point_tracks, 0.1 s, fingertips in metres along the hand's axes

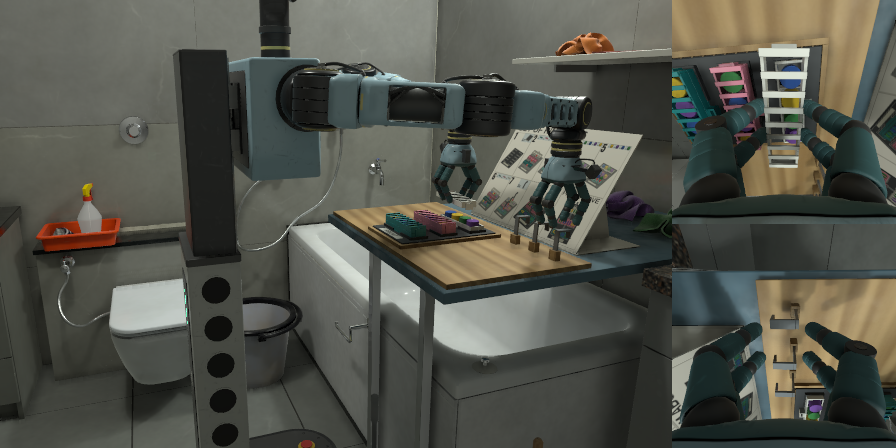R 476 -12 1141, 0 97 25, -94 9 -33, 44, tips 19 -30 131, 19 30 131, -19 30 131, -19 -30 131. L 305 -71 1359, -1 97 26, 97 -6 25, 32, tips 18 24 130, 19 -25 130, -19 -24 131, -19 24 130. Base. Camera 380, 0 -97 -26
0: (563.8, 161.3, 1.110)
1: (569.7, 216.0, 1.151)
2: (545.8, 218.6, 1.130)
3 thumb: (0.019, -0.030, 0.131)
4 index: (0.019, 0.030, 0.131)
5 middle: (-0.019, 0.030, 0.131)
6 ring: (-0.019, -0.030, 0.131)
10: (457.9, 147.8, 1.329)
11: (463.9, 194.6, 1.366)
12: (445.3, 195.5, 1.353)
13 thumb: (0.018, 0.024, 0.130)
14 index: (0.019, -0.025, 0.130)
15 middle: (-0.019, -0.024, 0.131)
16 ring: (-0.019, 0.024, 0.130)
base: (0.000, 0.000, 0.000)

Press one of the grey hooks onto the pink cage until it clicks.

0: (563.8, 161.3, 1.110)
1: (569.7, 216.0, 1.151)
2: (545.7, 218.5, 1.130)
5 middle: (-0.019, 0.029, 0.131)
6 ring: (-0.019, -0.029, 0.131)
10: (463.2, 156.6, 1.323)
11: (466.9, 203.3, 1.360)
12: (454.2, 204.5, 1.348)
13 thumb: (0.018, 0.000, 0.120)
14 index: (0.019, 0.015, 0.109)
15 middle: (-0.019, 0.016, 0.109)
16 ring: (-0.019, -0.015, 0.109)
base: (0.000, 0.000, -0.001)
